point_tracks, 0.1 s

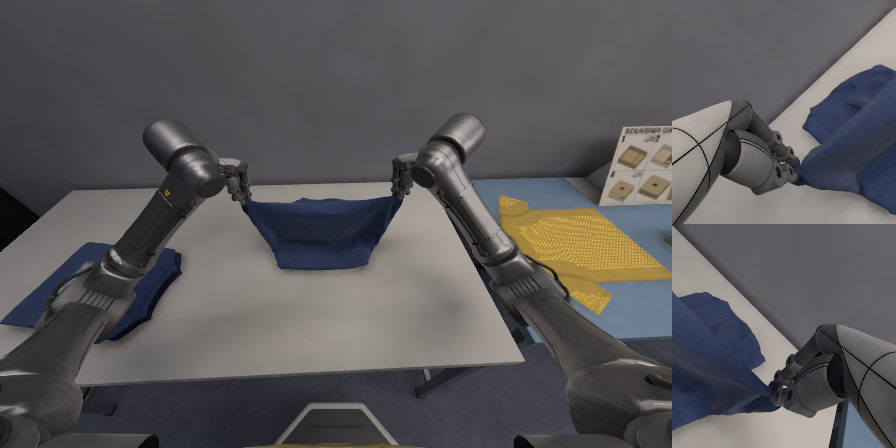R 175 -85 643, 0 69 73, -28 -70 66, 0, tips 17 44 135, 26 55 136, 5 53 136, -11 51 131. L -250 -69 630, 0 69 72, -14 71 -69, 0, tips 17 -43 135, 26 -56 136, 4 -53 135, -12 -51 131. Base. Head 0 46. Camera 645, 0 -69 -73
0: (408.0, 153.2, 0.556)
1: (399.7, 194.7, 0.637)
2: (396.4, 190.3, 0.650)
3: (0.017, 0.044, 0.135)
4: (0.026, 0.055, 0.136)
5: (0.005, 0.053, 0.136)
6: (-0.011, 0.051, 0.131)
10: (228.0, 158.0, 0.543)
11: (241.1, 200.0, 0.623)
12: (244.2, 195.3, 0.637)
13: (0.017, -0.043, 0.135)
14: (0.026, -0.056, 0.136)
15: (0.004, -0.053, 0.135)
16: (-0.012, -0.051, 0.131)
base: (0.000, 0.000, 0.000)
head: (0.002, 0.804)

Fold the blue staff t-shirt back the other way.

0: (408.9, 153.2, 0.550)
1: (400.4, 195.0, 0.631)
2: (397.0, 190.5, 0.644)
3: (0.023, 0.084, 0.113)
4: (0.019, 0.032, 0.124)
5: (0.006, 0.040, 0.128)
6: (-0.011, 0.052, 0.131)
10: (226.8, 158.1, 0.537)
11: (240.2, 200.4, 0.617)
12: (243.3, 195.6, 0.631)
13: (0.023, -0.083, 0.113)
14: (0.019, -0.031, 0.124)
15: (0.006, -0.044, 0.129)
16: (-0.012, -0.052, 0.131)
base: (-0.037, -0.002, -0.001)
head: (0.003, 0.804)
